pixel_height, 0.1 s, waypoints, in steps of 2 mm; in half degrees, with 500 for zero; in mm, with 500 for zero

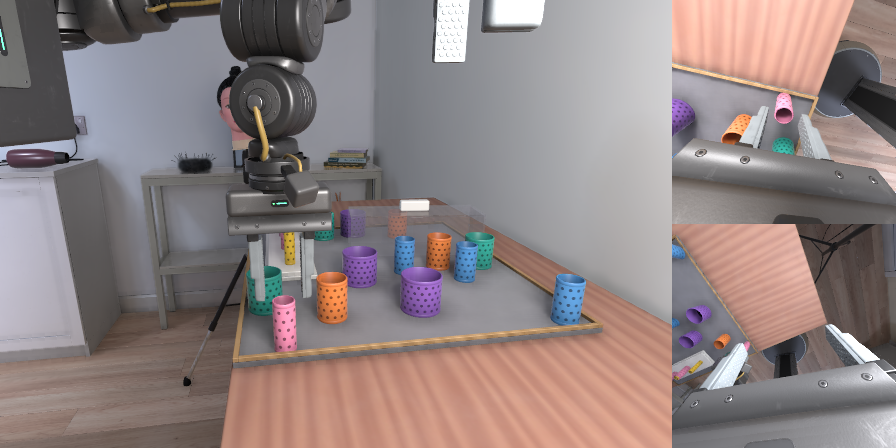R 71 -40 234, 0 100 0, -6 0 -100, 110. L -64 203 450, 0 100 0, -99 0 -16, 43. Camera 1094, 0 27 96, 100 1 0

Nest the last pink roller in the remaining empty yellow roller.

R472025567500500500500 L283302435500500500500
